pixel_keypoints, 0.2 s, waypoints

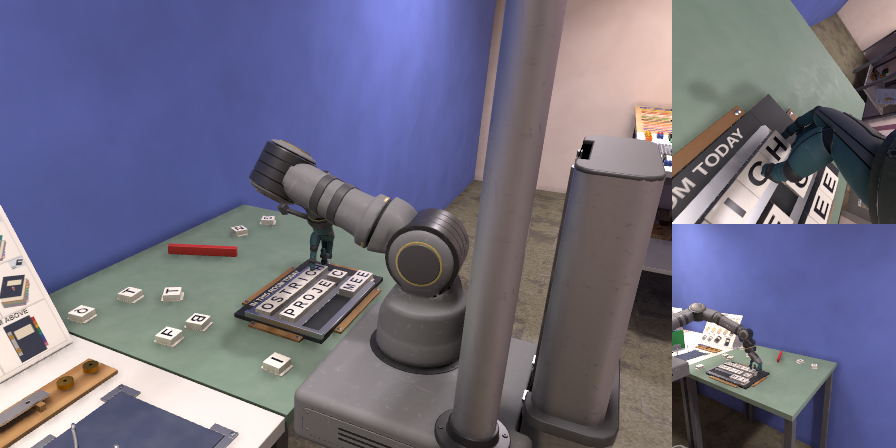R -42 98 1298, -17 98 8, 41 0 91, 27, tips 13 12 104, 13 67 106, 5 36 62. Base. Camera 587, 3 -93 -35

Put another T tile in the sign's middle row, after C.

R489486499476561496486559501t500500500i500500500m500500500 B500500500
